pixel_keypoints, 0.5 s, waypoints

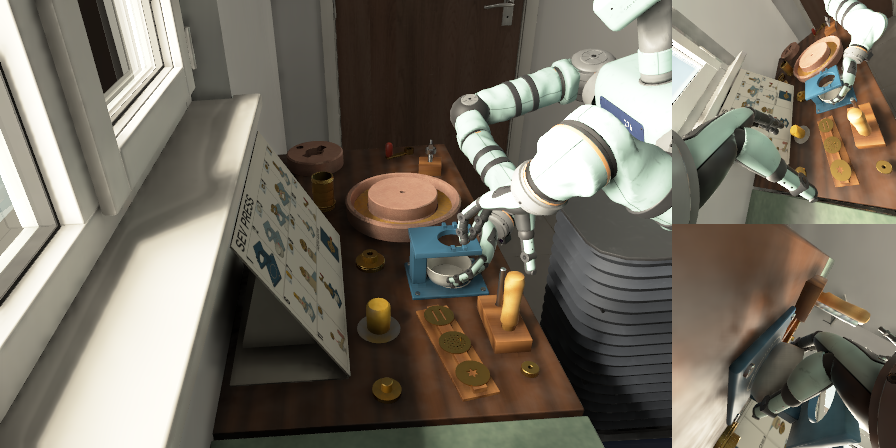R 219 83 1059, -89 39 21, 3 53 -85, 80, tips 13 -5 105, 18 88 104, 4 88 105. L 213 35 714, 5 85 52, 60 39 -70, 81, tips 13 10 103, 18 -89 104, 3 -90 105. Base. Camera 661, -5 -85 -52

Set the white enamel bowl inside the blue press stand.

R674526501610543495619582507t500513502i500489503m500495500 L670414500692563500631515500 B500500500
